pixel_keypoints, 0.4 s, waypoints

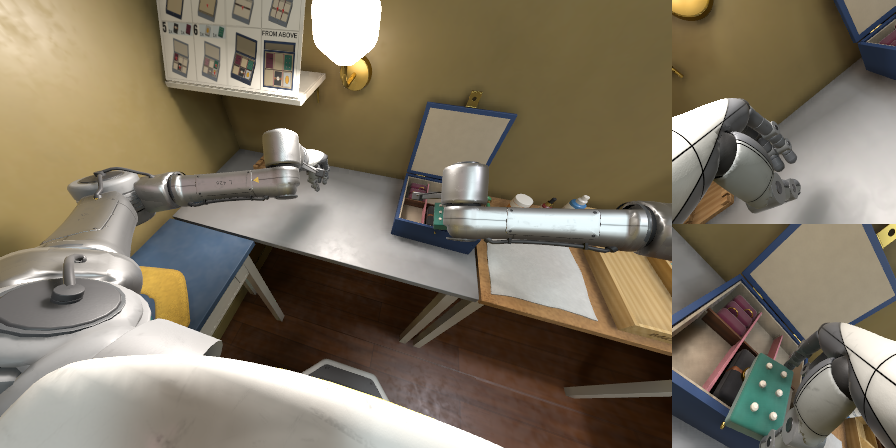R 325 -33 633, 29 62 73, 37 -78 51, 55, tips 11 3 134, 17 100 136, 7 48 67, -11 47 60. L -52 -127 705, 4 55 84, -39 78 -49, 17, tips 16 -34 134, 26 -67 136, 7 -67 135, -11 -43 71. Base. Camera 604, 0 -63 -78

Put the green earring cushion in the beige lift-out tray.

R632398603630456593631435574t503541495i502459496m500500500r500499500 L478392500479446496486430503t500501500r500500500 B500500500
